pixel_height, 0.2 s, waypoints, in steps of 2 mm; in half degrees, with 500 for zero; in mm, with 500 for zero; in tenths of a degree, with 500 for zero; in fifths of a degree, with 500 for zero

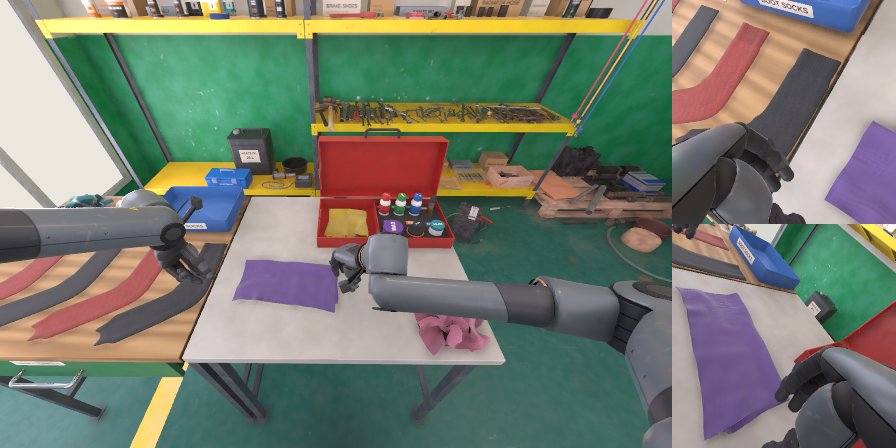R 25 536 385, 0 100 2, -51 -1 86, 42, tips 17 18 124, 26 76 125, 6 76 125, -13 41 67. L -337 529 388, 53 82 -21, 75 -57 -32, 33, tips 16 -22 123, 26 -72 124, 6 -72 125, -13 -40 67. Base. Head 0 42. Camera 1461, 0 67 74, 100 0 0

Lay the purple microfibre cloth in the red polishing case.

R342277462499495500521t500489500i501510500m500510500r500500500 L202275467504511500503t500502500i500499500m500499500r500500500 B500500500 E499500
